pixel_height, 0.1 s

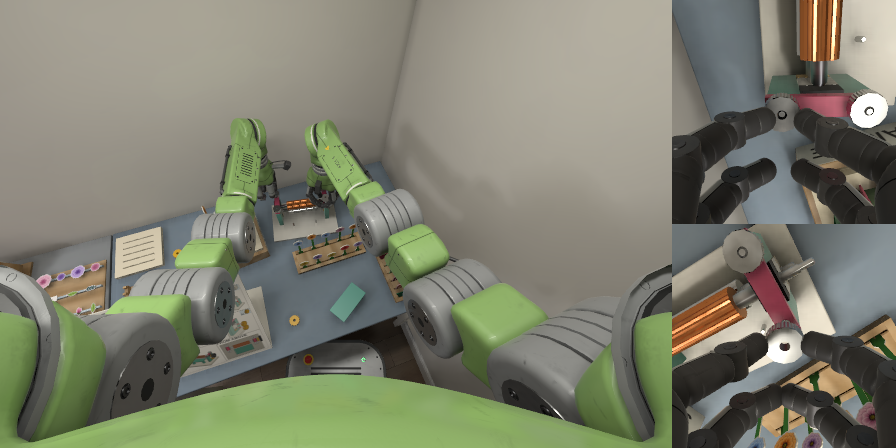R -40 752 483, -3 100 -6, 96 1 -29, 18, tips 18 -16 146, 18 18 146, -18 4 145, -18 -7 145. L -222 766 526, 0 100 0, 11 0 -99, 10, tips 19 13 146, 18 -13 147, -18 -12 146, -18 13 146. Base. Head 0 62. Camera 895, 0 88 47, 100 0 0

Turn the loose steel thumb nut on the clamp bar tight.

R323199143500500500485t500509497i502486495m500487494r500512494 L268192126500485500499i500499500m500500500r500500500 B500500500
